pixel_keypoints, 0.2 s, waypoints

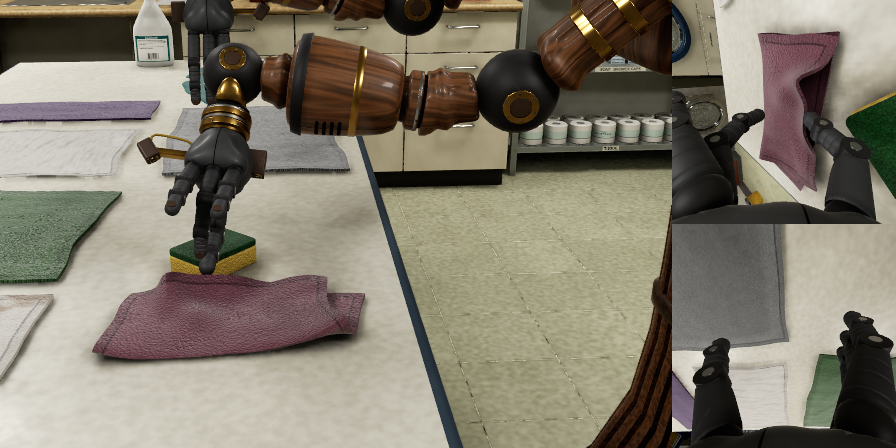R -200 -228 1330, 1 93 37, 8 37 -93, 126, tips 0 -75 145, 23 74 147, 0 74 147, -23 74 147. L -147 32 914, -9 92 -37, -4 37 93, 45, tips 0 32 145, 23 -102 129, 0 -30 146, -23 -102 129. Camera 433, -1 -93 -37

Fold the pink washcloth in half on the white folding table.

R373178500 L389381480377539499372525501t500500500i500500500m500500500r500499500
